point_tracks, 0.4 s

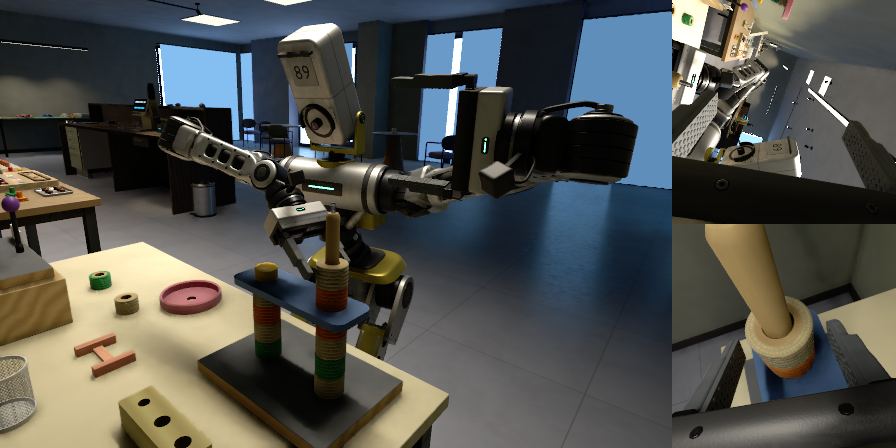R -18 70 701, 51 76 -41, -76 16 -63, 72. L 81 -112 511, -86 -18 48, -3 -92 -40, 110. Base. Camera 533, 2 -96 -28
0: (291.5, 211.6, 0.750)
1: (344.2, 258.3, 0.730)
2: (302.4, 270.5, 0.672)
10: (501.8, 141.1, 0.454)
11: (401.7, 77.6, 0.485)
12: (398.3, 182.9, 0.537)
base: (0.000, 0.000, 0.000)

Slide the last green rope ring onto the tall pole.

0: (261.7, 198.8, 0.796)
1: (309.4, 243.1, 0.772)
2: (266.1, 252.6, 0.716)
10: (501.3, 140.8, 0.454)
11: (401.3, 77.4, 0.485)
12: (398.0, 182.7, 0.537)
